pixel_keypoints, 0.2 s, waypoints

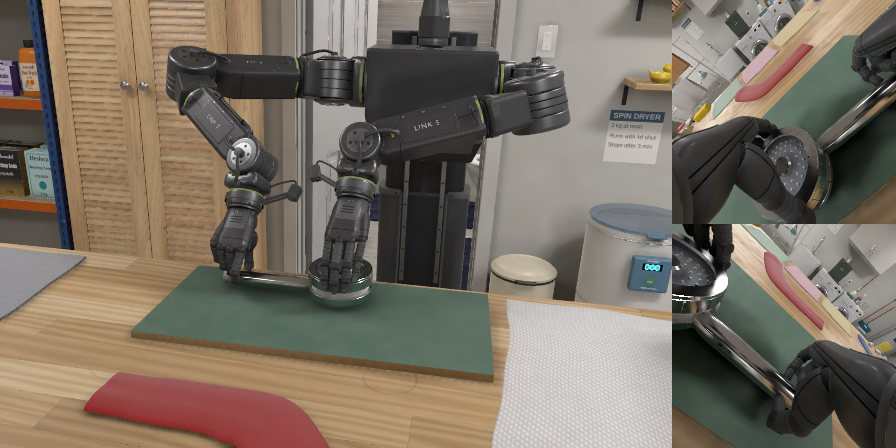R -153 93 1011, -2 94 33, -21 32 -92, 12, tips 13 21 91, 15 54 92, 6 38 53, -8 35 47, -18 35 43. L 3 75 972, -1 93 38, 25 -36 90, 81, tips 12 10 103, 18 -95 100, 3 -96 102, -11 -93 101, -24 -89 85. Camera 446, 2 -94 -33

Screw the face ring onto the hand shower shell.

R404481500409580495404587506t502516492i503482490m500500500r500499501l500500500 L502466506507556500493593503t498475502i498519505m500511502r501512503l500500500
